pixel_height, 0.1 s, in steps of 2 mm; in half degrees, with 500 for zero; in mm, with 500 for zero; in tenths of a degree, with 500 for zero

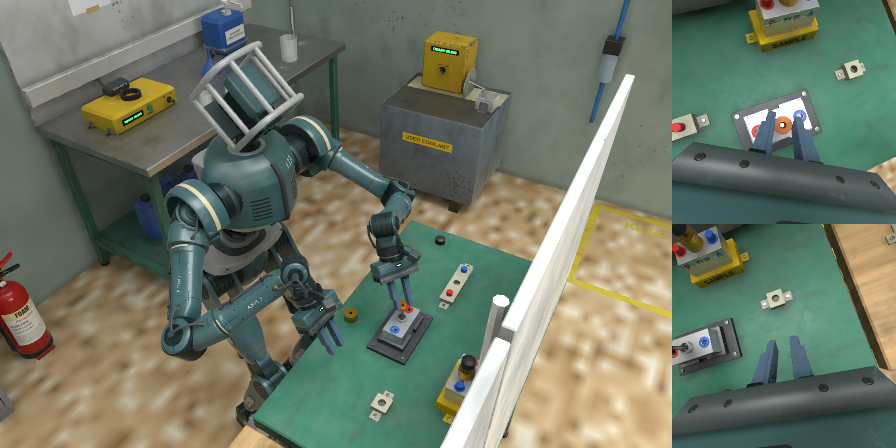R -31 1012 808, 39 87 -30, -61 0 -79, 18. L 142 1036 958, 22 87 -44, -89 0 -45, 24. Base. Camera 2007, -2 63 78, 100 3 0

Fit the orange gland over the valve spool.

L402307477500500500476 B500500500
